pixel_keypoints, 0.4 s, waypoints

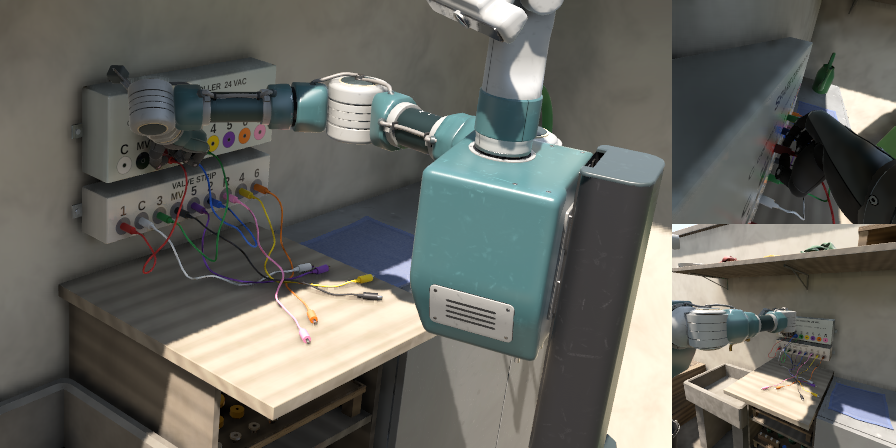R -289 -103 1897, -34 63 70, 66 -37 65, 1, tips 15 36 105, 18 59 108, 6 45 63, -10 43 56, -22 42 51. Base. Camera 864, 9 -92 -38

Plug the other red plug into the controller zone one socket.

R352335499328412497339404499t501496501i499504500m500500500r500500500l500500500 B500500500
